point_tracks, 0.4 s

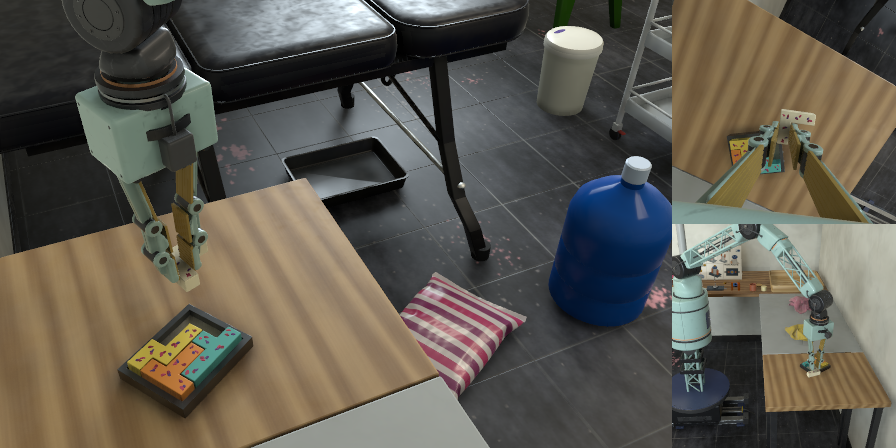R -200 41 881, 0 76 65, 73 -45 52, 20. Camera 1487, -1 -76 -65
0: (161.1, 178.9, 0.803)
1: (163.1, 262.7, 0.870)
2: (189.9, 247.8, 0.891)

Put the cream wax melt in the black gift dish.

0: (155.4, 194.3, 0.782)
1: (157.6, 273.1, 0.857)
2: (185.3, 270.0, 0.861)
